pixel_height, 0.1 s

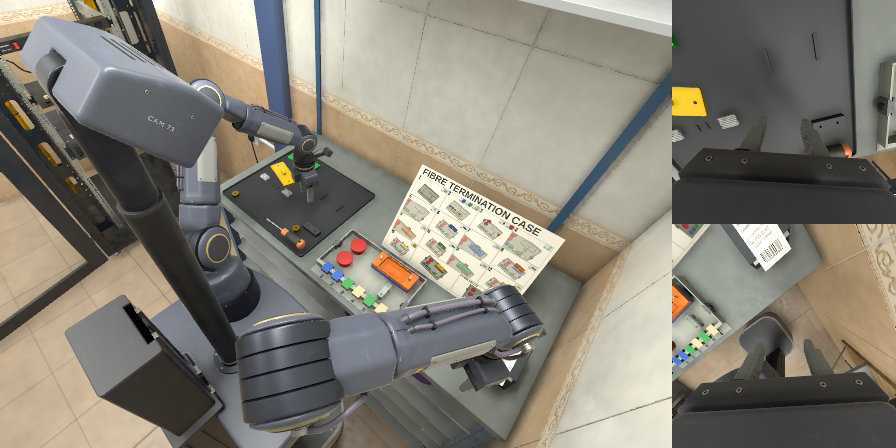R 245 649 203, 0 100 1, 28 1 -96, 56. L -83 814 840, 1 100 -2, 45 -2 -89, 48. Base. Camera 902, 2 76 65, 100 -2 0

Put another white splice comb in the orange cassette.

R456367253 L295185087501481501500 B500500500
